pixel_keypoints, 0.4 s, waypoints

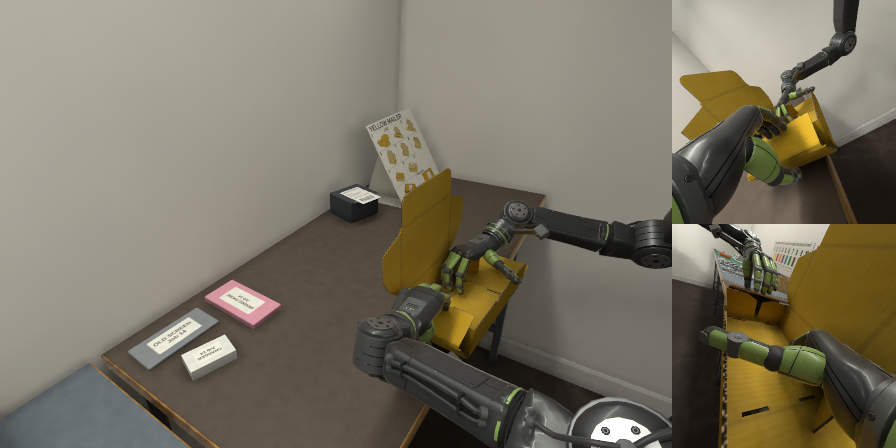R 303 152 937, -23 97 6, -90 -19 -39, 43, tips 117 15 64, 21 66 126, 4 80 125, -13 81 122, -34 58 108. L 185 188 752, 35 51 78, -43 83 -34, 64, tips 15 -7 124, 21 -86 125, 4 -87 125, -12 -87 121, -27 -89 109. Base. Camera 1396, -4 -88 -46

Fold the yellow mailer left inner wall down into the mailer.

R642528503639604505616598502t493498515i499501499m500500500r500500500l500500500 L584621499592672509603627495t500495500i500515500m500514500r500514500l500513500 B500500500
